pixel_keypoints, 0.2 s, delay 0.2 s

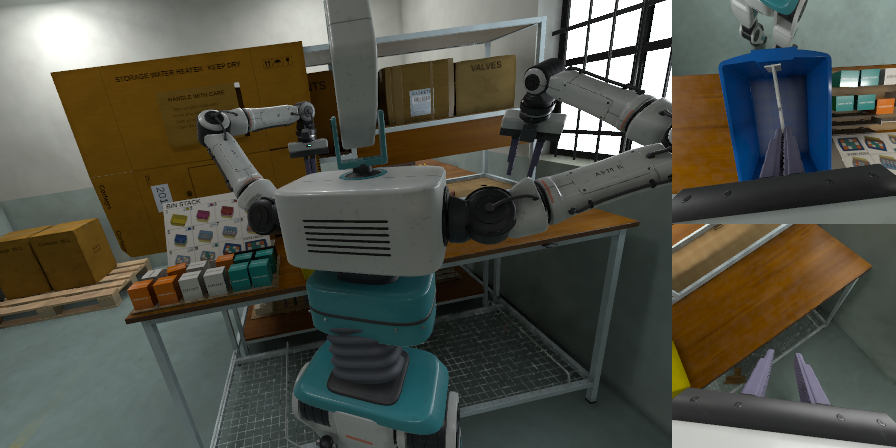R 505 -145 871, 21 67 71, 82 27 -50, 38. L -78 -124 1123, 11 94 34, -97 18 -18, 2. Base. Camera 1430, -14 -93 -33

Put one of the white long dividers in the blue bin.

R691363500670417500694423500 L483398501487449501490448499 B500500500
